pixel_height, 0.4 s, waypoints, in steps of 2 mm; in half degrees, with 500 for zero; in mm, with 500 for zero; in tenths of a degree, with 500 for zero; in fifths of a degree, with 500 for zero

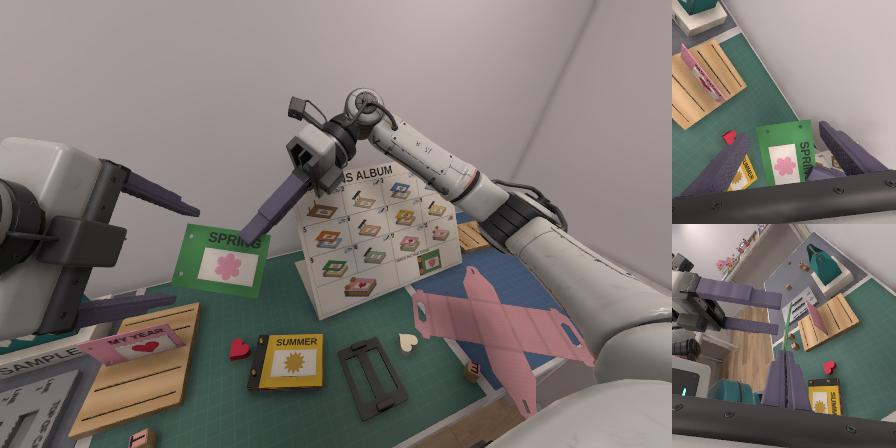R -123 210 266, -64 52 -56, 0 74 68, 1. L -213 209 226, 0 74 67, 15 -67 73, 106. Base. Head -26 36. Camera 1264, 0 58 81, 100 0 0

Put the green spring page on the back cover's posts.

R251234527500500500499 L184253520500499500500 B500500500
